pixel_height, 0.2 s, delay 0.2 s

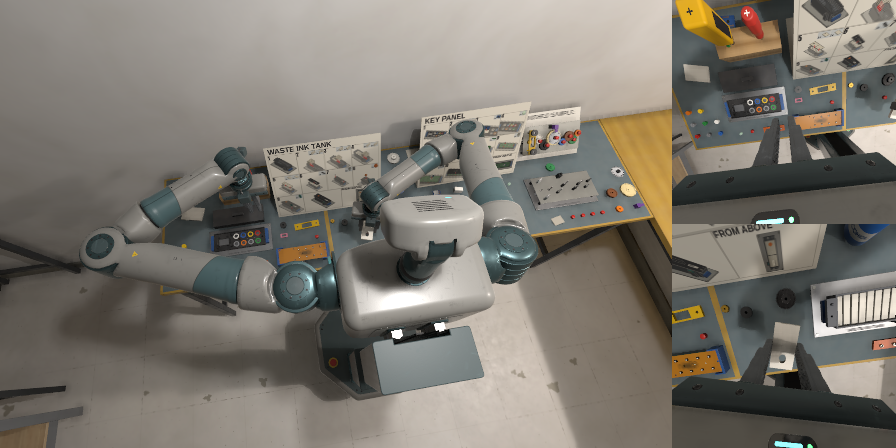R 111 1177 467, 0 100 0, 99 0 -14, 42. L -271 1004 471, 0 100 0, 99 0 16, 16. Base. Camera 1265, -1 92 38, 100 1 0

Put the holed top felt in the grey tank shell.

R385219090500572500491 L254207261 B500500500
